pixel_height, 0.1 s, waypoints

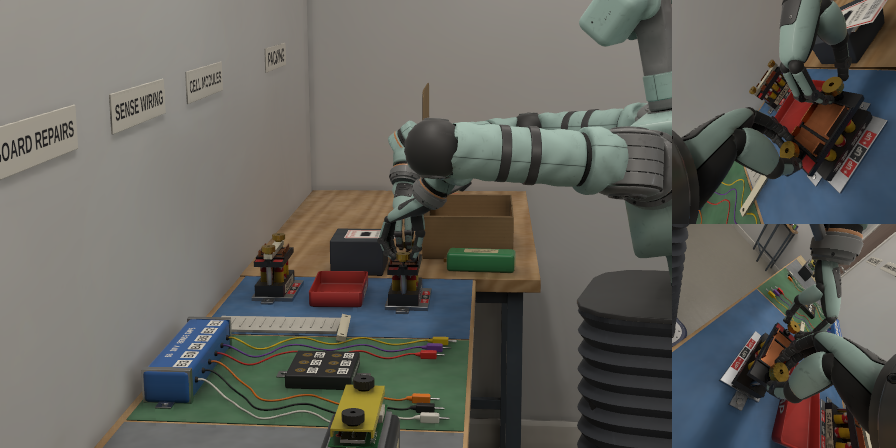R 127 486 2103, 1 100 1, -29 2 -96, 22, tips 13 23 104, 20 58 105, 5 58 105. L 115 484 1998, 0 100 0, 93 0 -38, 24, tips 13 -22 105, 20 -58 105, 5 -58 105. Base. Camera 588, 0 21 98, 100 2 0

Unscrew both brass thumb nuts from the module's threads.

R407240104499558501506t500498500i500503500m500503500 L403253103500559500504t500502500i500499500m500498500 B500500500
